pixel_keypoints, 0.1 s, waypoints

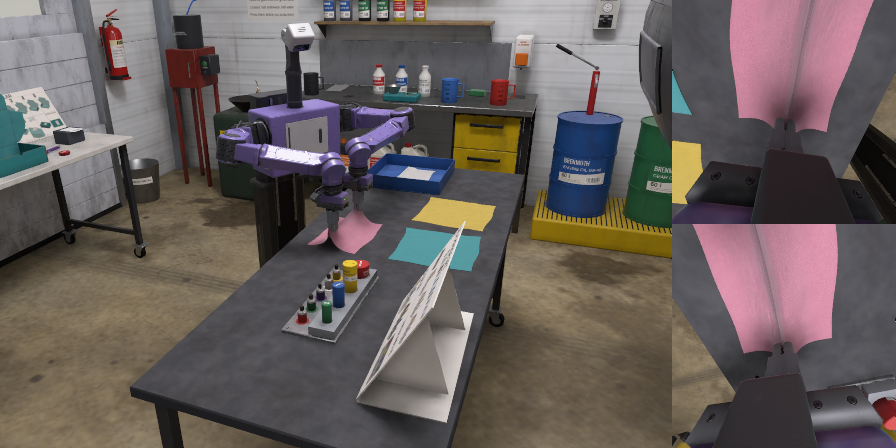R -9 9 1839, 3 91 40, 89 16 -42, 3. L 80 -64 2002, 1 92 40, -90 -17 41, 3. Base. Camera 817, -2 -92 -40

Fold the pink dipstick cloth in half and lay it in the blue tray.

R495433490491484492500487489 L521408491517455493525457490 B500500500
